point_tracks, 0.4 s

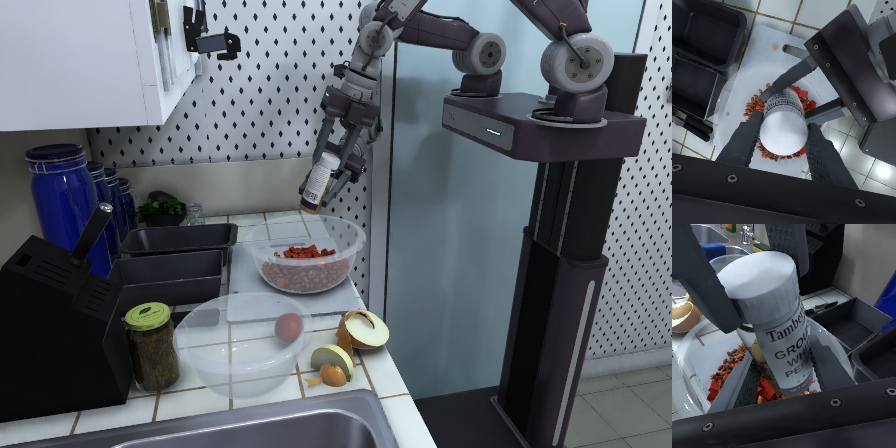R -48 -67 1065, -49 69 -54, -86 -47 19, 50. L -14 -145 1031, -36 84 41, 89 18 42, 47. Camera 528, 0 -92 -38
0: (339.4, 160.9, 1.130)
1: (327.2, 200.6, 1.059)
2: (300.8, 186.6, 1.072)
10: (348.9, 105.6, 0.982)
11: (342.2, 160.6, 1.045)
12: (314.7, 153.3, 1.017)

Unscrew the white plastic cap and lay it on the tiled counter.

0: (339.5, 161.1, 1.130)
1: (325.3, 199.6, 1.060)
2: (302.7, 187.5, 1.071)
10: (349.7, 104.6, 0.981)
11: (335.4, 155.2, 1.054)
12: (322.3, 157.1, 1.005)
